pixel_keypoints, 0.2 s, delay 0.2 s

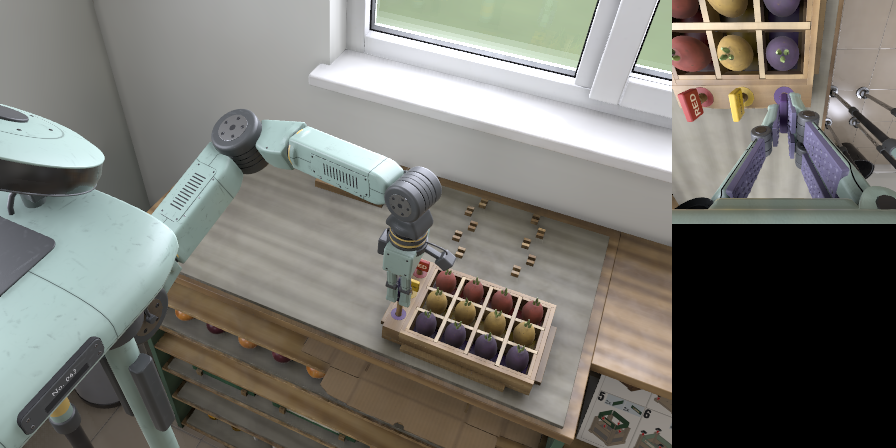R 120 127 1156, -1 71 70, -45 63 -64, 7. Base. Camera 1014, 0 -71 -70

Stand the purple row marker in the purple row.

R569538503565597501561608505
